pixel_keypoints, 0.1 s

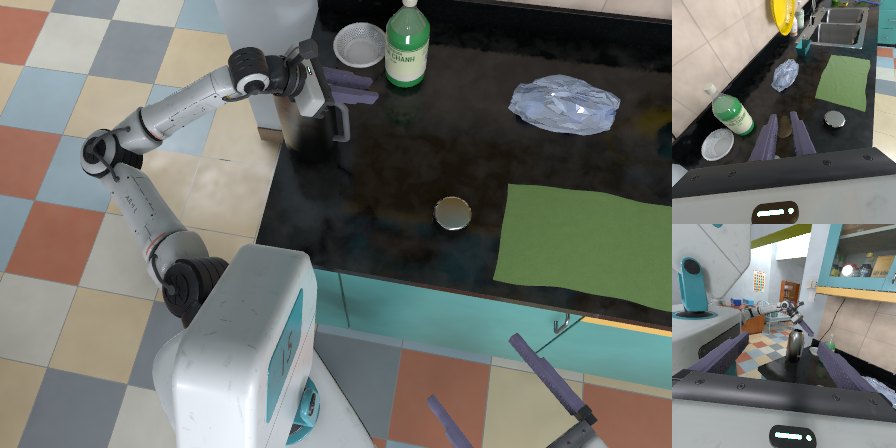R 186 197 793, -56 -72 41, 82 -54 18, 128. L 60 -256 1159, 79 -1 62, 31 87 -38, 24. Camera 1279, -6 -38 -92

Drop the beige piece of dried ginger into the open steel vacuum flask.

R703841500595772500683674500 L450287491506308493498285491
